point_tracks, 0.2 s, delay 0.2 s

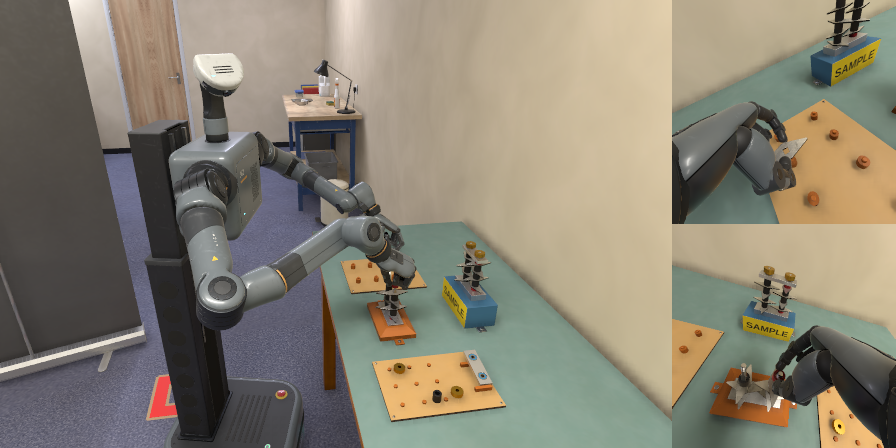R 157 156 1141, -5 72 69, 100 9 -2, 5, tips 17 32 123, 25 62 125, 6 44 67, -13 41 60. L 179 96 1499, -6 100 7, -100 -6 -2, 11, tips 17 -27 108, 25 -64 109, 6 -45 65, -13 -42 57. Base. Camera 754, 0 -91 -40
0: (401.6, 251.2, 1.058)
1: (389.7, 281.2, 1.141)
2: (399.1, 282.1, 1.141)
3: (0.017, 0.032, 0.123)
4: (0.025, 0.062, 0.125)
5: (0.006, 0.044, 0.067)
6: (-0.013, 0.041, 0.060)
10: (388.9, 216.3, 1.491)
11: (382.0, 250.4, 1.499)
12: (391.0, 251.0, 1.499)
13: (0.017, -0.027, 0.108)
14: (0.025, -0.064, 0.109)
15: (0.006, -0.045, 0.065)
16: (-0.013, -0.042, 0.057)
base: (0.000, 0.000, 0.000)

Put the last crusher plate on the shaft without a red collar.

0: (401.1, 257.5, 1.065)
1: (390.4, 287.1, 1.149)
2: (397.9, 287.8, 1.148)
3: (0.018, 0.036, 0.122)
4: (0.025, 0.058, 0.124)
6: (-0.014, 0.042, 0.059)
10: (388.9, 216.3, 1.490)
11: (383.6, 250.5, 1.499)
12: (389.3, 250.8, 1.499)
13: (0.017, -0.029, 0.106)
14: (0.024, -0.059, 0.107)
15: (0.006, -0.044, 0.065)
16: (-0.013, -0.042, 0.058)
